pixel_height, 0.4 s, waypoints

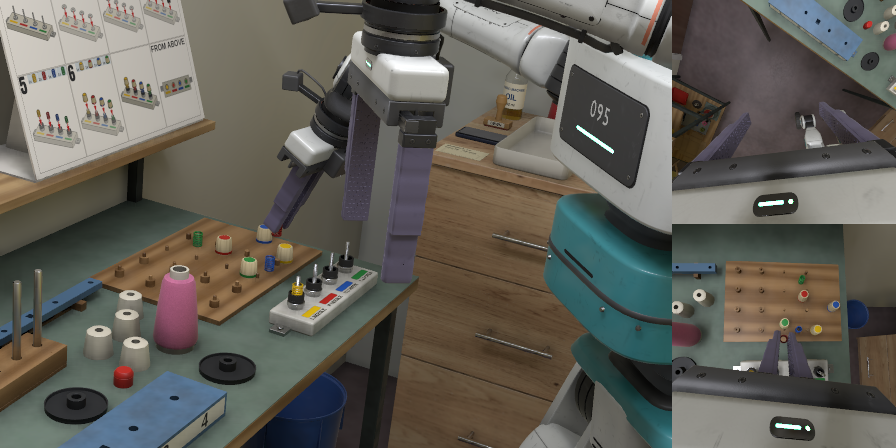R -21 584 1522, -36 90 24, 56 0 83, 14. L 73 354 908, 0 100 0, -23 0 97, 128. Camera 696, 4 36 93, 99 -11 0

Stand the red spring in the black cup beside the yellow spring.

R317238107500485499486 L374235342
